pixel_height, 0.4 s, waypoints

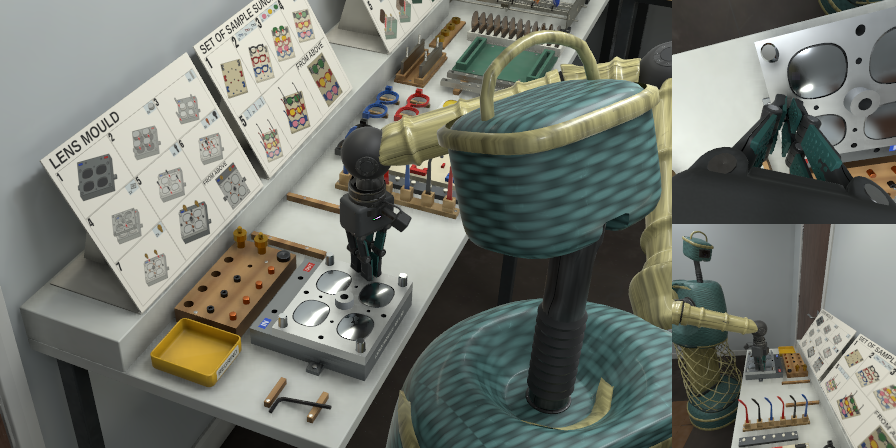R 48 1041 1307, 0 100 0, -81 0 -59, 7. Base. Camera 1115, 0 59 81, 100 1 0

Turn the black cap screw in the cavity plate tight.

R365263075501592500493 B500500500
